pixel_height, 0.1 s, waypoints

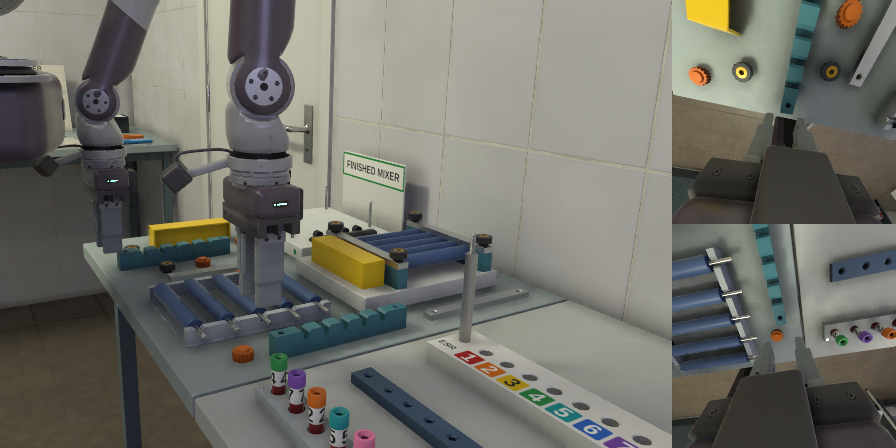R -78 249 652, 0 100 0, 53 0 -85, 31. L -356 290 952, 0 100 0, 56 0 -83, 31. Base. Camera 339, 1 25 97, 100 -3 0

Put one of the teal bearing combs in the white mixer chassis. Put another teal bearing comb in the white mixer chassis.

R258288090 L107241049500500500500 B593499499
